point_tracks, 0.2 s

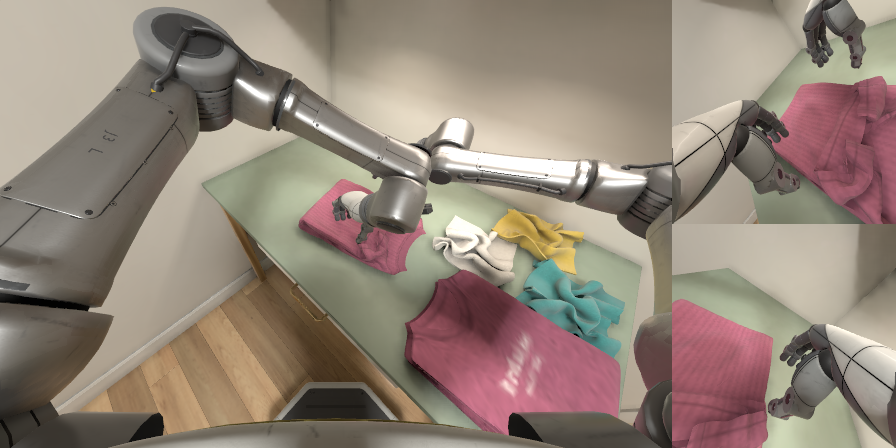R 155 -131 723, -12 59 80, -63 -67 40, 64, tips 12 11 134, 24 91 135, 7 91 135, -11 91 131. L 45 7 604, -12 59 80, 42 76 -50, 62, tips 12 -12 134, 25 -90 136, 6 -90 135, -11 -91 131. Base. Head 0 49. Camera 1331, 0 -66 -76
0: (398.2, 147.7, 0.627)
1: (395.2, 188.9, 0.707)
2: (375.8, 172.8, 0.740)
3: (0.012, 0.011, 0.134)
4: (0.024, 0.091, 0.135)
5: (0.007, 0.091, 0.135)
6: (-0.011, 0.091, 0.131)
10: (362.5, 193.5, 0.508)
11: (360.1, 238.2, 0.584)
12: (345.6, 213.7, 0.625)
13: (0.012, -0.012, 0.134)
14: (0.025, -0.090, 0.136)
15: (0.006, -0.090, 0.135)
16: (-0.011, -0.091, 0.131)
base: (0.000, 0.000, 0.000)
head: (0.000, 0.851)

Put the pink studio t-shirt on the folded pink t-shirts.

0: (385.8, 142.4, 0.639)
1: (386.3, 183.9, 0.715)
2: (367.0, 169.2, 0.751)
3: (0.013, 0.011, 0.134)
6: (-0.011, 0.092, 0.131)
10: (347.6, 185.3, 0.522)
11: (349.6, 230.8, 0.595)
12: (335.1, 208.2, 0.638)
13: (0.013, -0.011, 0.134)
15: (0.006, -0.091, 0.135)
head: (-0.003, 0.851)
